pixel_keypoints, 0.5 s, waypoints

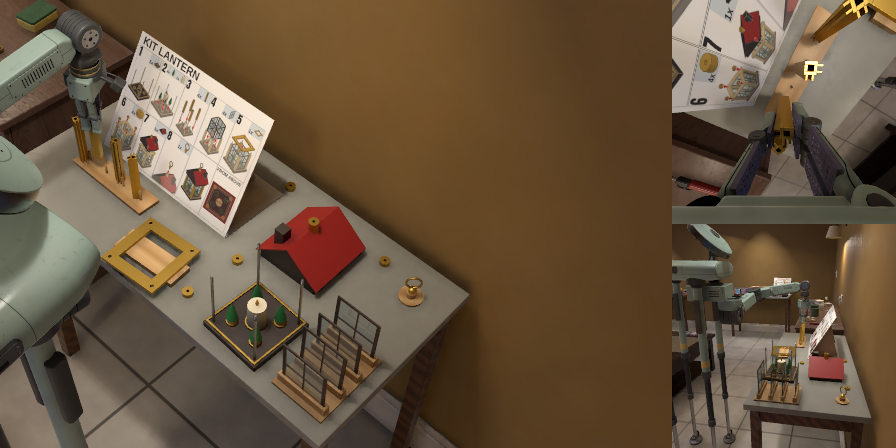R -543 -232 1930, -9 65 76, -23 72 -65, 19. Base. Camera 1504, 8 -65 -75

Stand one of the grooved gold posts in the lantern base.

R242281398255343402248356404
